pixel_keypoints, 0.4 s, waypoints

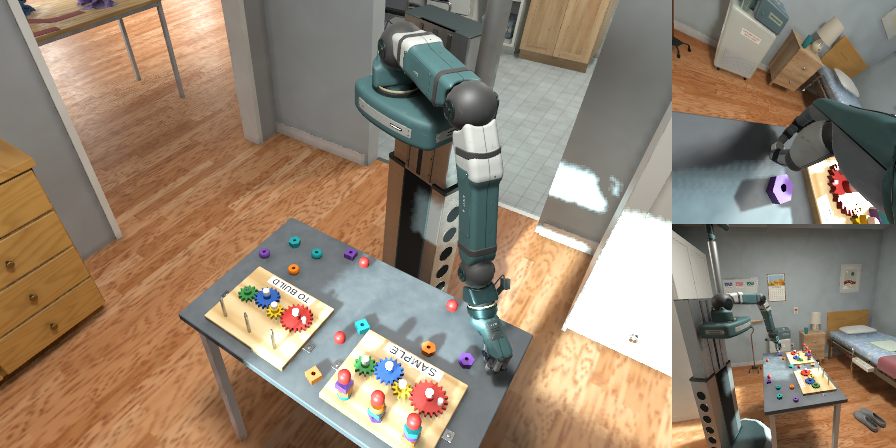R 360 326 1098, 2 74 67, 29 64 -71, 3, tips 16 35 124, 15 63 125, 6 44 70. Base. Camera 1020, -2 -74 -67

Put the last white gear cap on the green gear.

R625637510615679507618688511t501510497i501490497m500500496 B500500501
